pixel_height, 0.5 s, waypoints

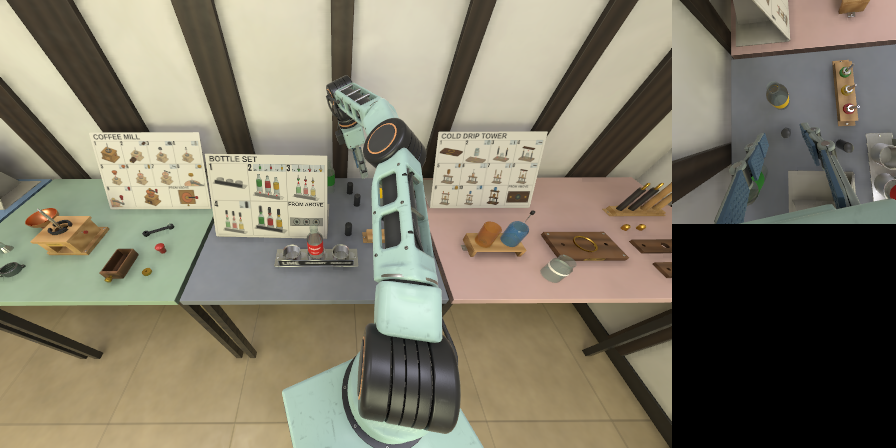R 93 537 774, 28 96 7, 21 0 -98, 58. Base. Camera 731, 0 74 67, 100 0 0

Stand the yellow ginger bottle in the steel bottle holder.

R370169177500500500500 B500500500
